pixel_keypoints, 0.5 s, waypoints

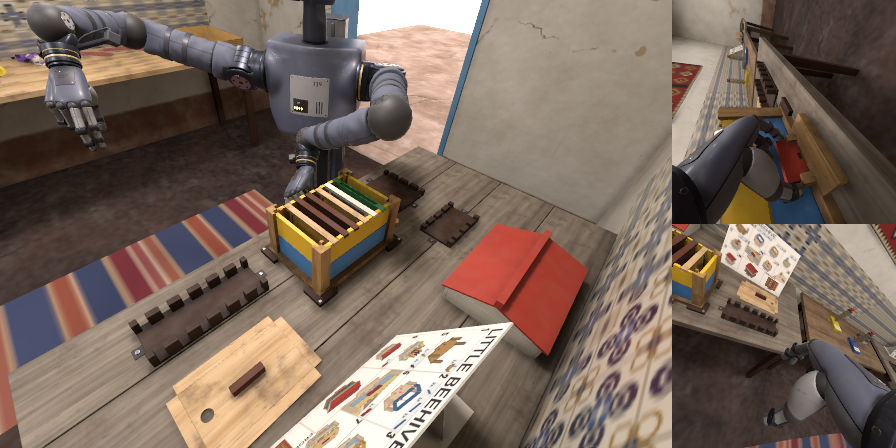R -537 -204 694, -4 74 68, 39 64 -67, 84, tips 15 -3 125, 24 97 126, 6 96 126, -10 40 66, -21 39 60. L -82 -25 892, 42 89 19, 71 -45 53, 50, tips 14 -3 124, 14 -90 126, 6 -45 63, -10 -42 56, -22 -41 51. Base. Camera 635, 4 -74 -67

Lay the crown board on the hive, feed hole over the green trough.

R236282500267350503261382496t500499500i500501500m500501500r500500500l501500500 L452425498480473500460490495t500503500i501496500m500502511r500502507l501502505 B500500500
